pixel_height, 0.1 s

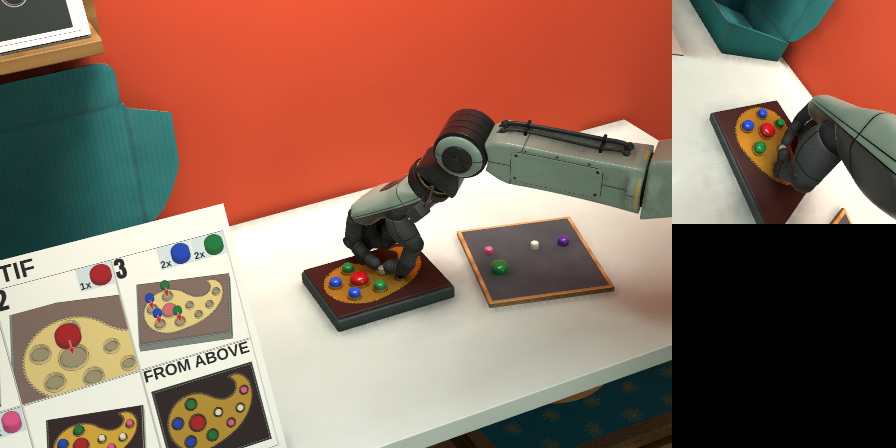R 9 873 1318, -2 100 1, -81 -2 59, 0, tips 22 42 129, 25 67 130, 8 54 76, -13 51 68. Camera 899, -3 51 86, 100 7 0

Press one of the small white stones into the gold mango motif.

R383273019499500498501t503518491i503485492m500500500r500500500
